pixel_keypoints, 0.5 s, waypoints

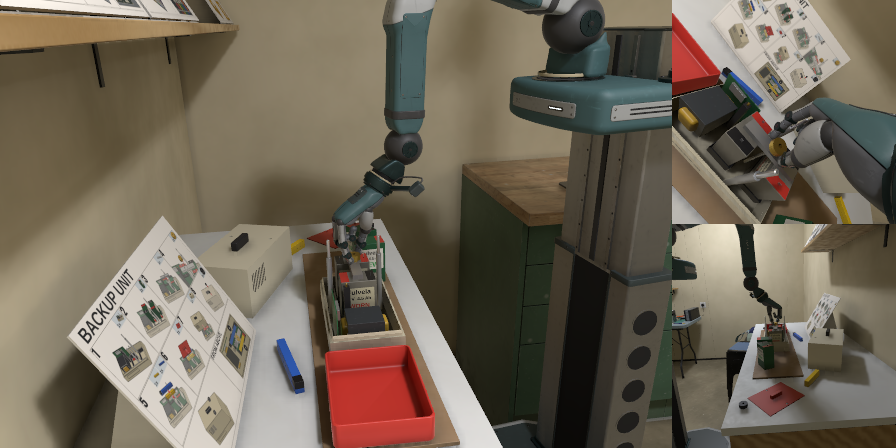R 37 60 1103, 4 93 37, -96 14 -25, 3, tips -1 34 124, 31 60 126, 6 45 69. Camera 587, -5 -94 -35

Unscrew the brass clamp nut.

R515459500524540501510545499t518495499i484506499m500500500
